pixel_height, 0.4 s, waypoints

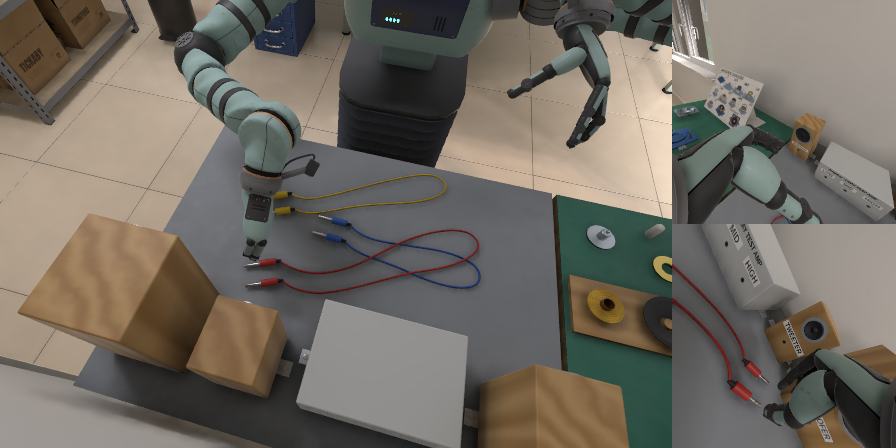R -124 567 289, -26 97 -1, -6 -3 -100, 13, tips 13 21 105, 13 57 105, 5 37 63. L 287 333 371, -63 62 -47, -67 -11 74, 81, tips 13 10 103, 18 -89 104, 3 -89 105. Base. Camera 635, 2 86 51, 100 -3 0

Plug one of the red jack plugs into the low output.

R277269045500478553499t500500500i500500500m500500500 L544113302500500500500 B500500500
